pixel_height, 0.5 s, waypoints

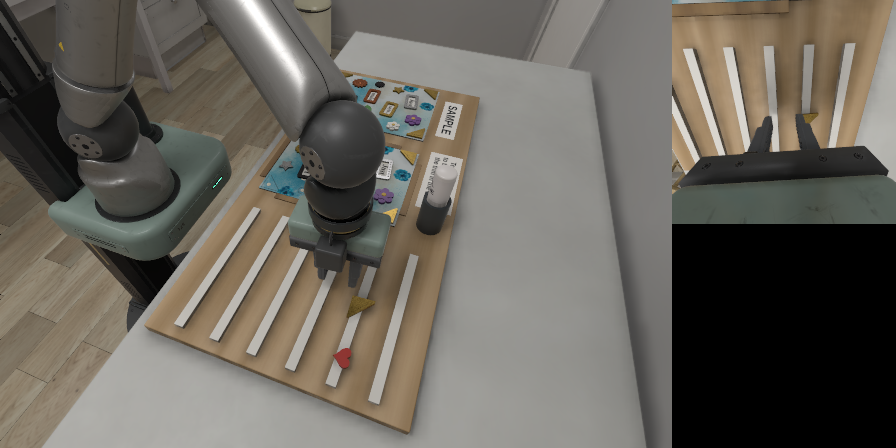R 9 433 260, 0 100 0, 96 0 -29, 33. Camera 503, 1 78 63, 100 -1 0

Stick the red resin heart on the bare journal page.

R342348055500495500500
